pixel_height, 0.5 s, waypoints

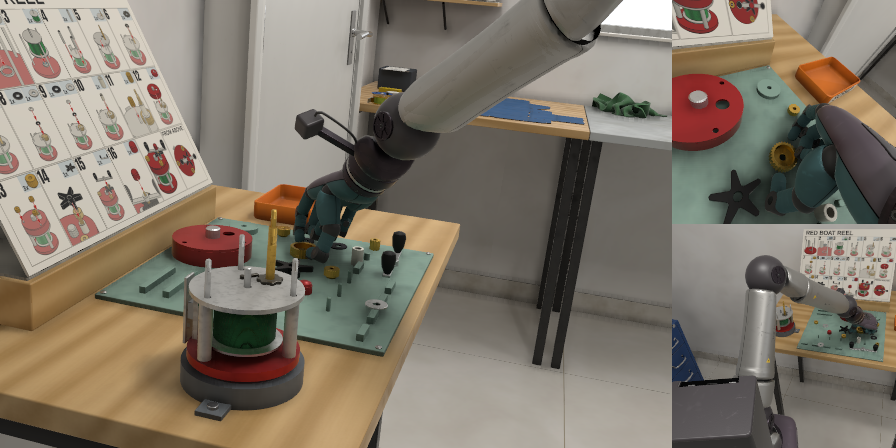R -14 338 952, -29 95 -9, -30 0 95, 28, tips 16 17 107, 16 77 107, 6 44 74, -10 40 66, -22 39 60. Base. Camera 339, 3 29 96, 100 -8 0

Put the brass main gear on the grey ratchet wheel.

R302254000500501500493t501505500i501495500m500500500r500500500l500500500 B500500500
